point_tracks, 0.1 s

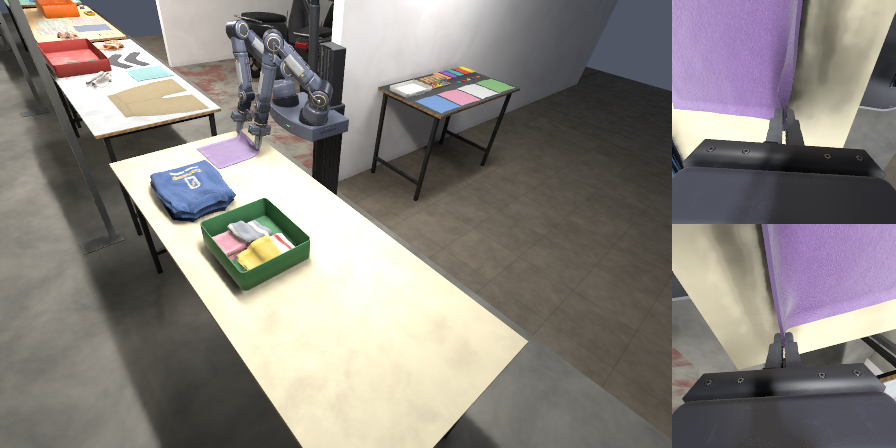R -565 -544 2134, -36 68 64, -75 19 -63, 3. L -429 -425 2008, -24 82 52, 75 -19 63, 4. Base. Camera 1045, 8 -76 -64
0: (241.9, 111.2, 2.057)
1: (239.5, 129.2, 2.141)
2: (235.9, 129.3, 2.126)
10: (259.3, 124.1, 1.945)
11: (258.5, 145.1, 2.016)
12: (254.5, 145.3, 2.000)
base: (0.000, 0.000, 0.000)

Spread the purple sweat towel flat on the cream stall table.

0: (243.9, 112.9, 2.073)
1: (241.6, 130.8, 2.156)
2: (238.0, 131.0, 2.142)
10: (261.4, 125.7, 1.960)
11: (260.1, 146.5, 2.029)
12: (256.9, 146.7, 2.016)
